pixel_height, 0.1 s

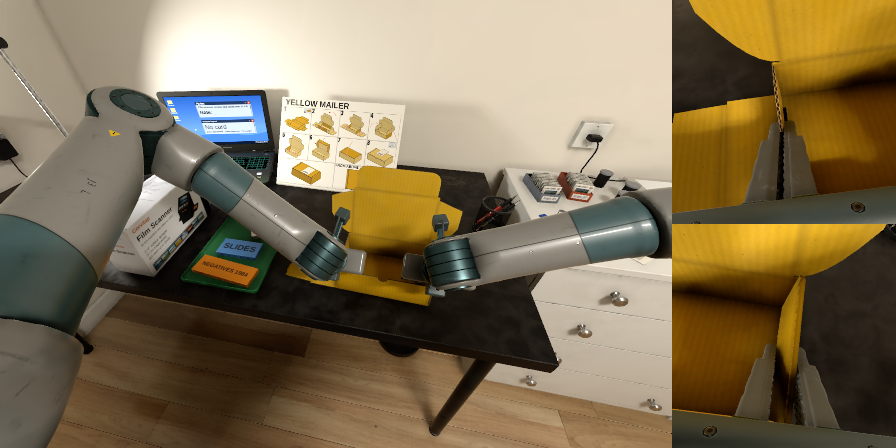R 216 534 435, 16 82 55, 97 -2 -25, 18. L 21 540 499, 18 75 64, 97 -2 -25, 2. Base. Head 12 40. Camera 560, 0 64 77, 100 0 0

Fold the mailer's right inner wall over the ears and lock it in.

R427278026500500499491 L342264000497499502498 B500500500 E500500
